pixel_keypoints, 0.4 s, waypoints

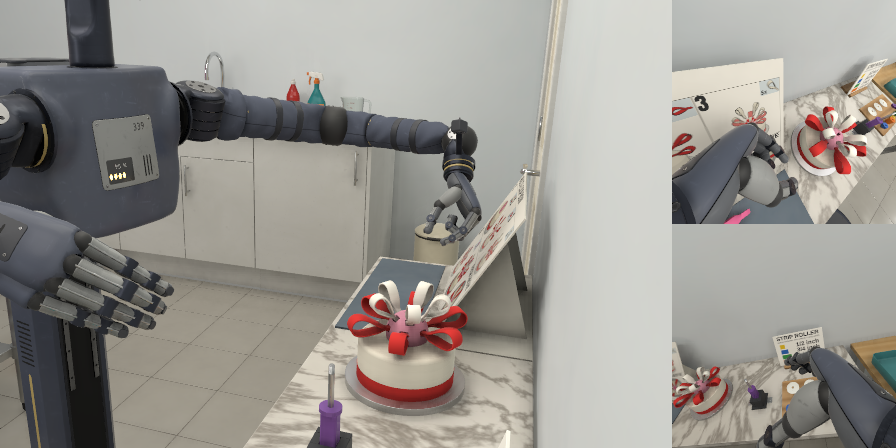R -211 53 586, 42 44 79, 82 18 -54, 96, tips 15 -12 123, 21 106 124, 4 106 125, -13 107 122, -28 104 102. L 194 19 1151, -68 70 -22, -71 -56 42, 12, tips 15 -28 125, 15 -66 125, 6 -43 74, -10 -40 66, -21 -40 59. Base. Camera 545, 2 -96 -29

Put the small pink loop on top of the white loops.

R179498500t500500500i500500500m500500500r500500500 L597502632577571614592575617t500500500i500500500m500500500r500500500l500500500 B500500500
